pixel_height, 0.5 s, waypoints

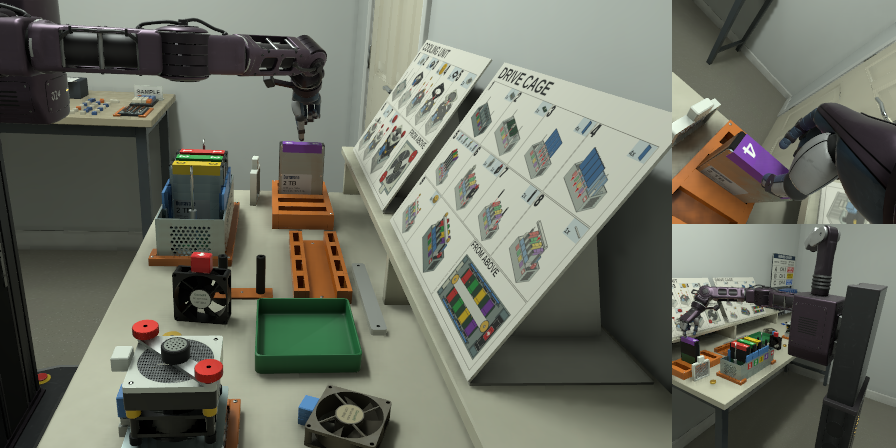R -61 285 1254, 7 100 1, -10 0 99, 20, tips 13 16 104, 13 62 105, 5 36 62, -9 34 55, -18 33 50. Base. Camera 458, 2 37 93, 100 -6 0

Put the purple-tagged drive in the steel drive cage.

R300136164500500500501t500500500i500500500m500500499r500500500l501500500 B500500500
